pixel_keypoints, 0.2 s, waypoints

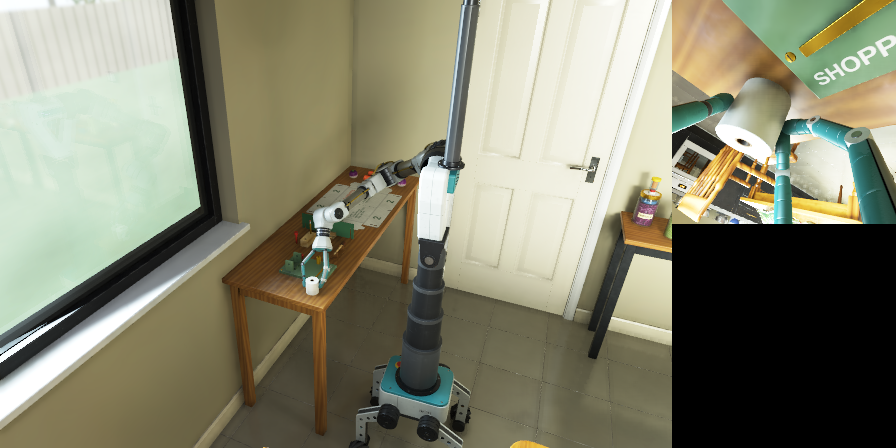R -67 253 1974, -6 98 -19, 100 4 -8, 34, tips 0 -61 199, 4 1 200, -4 1 200. Base. Camera 2009, 0 -87 -48

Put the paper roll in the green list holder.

R485547500475589500491590499t500518499i477488489m524488489
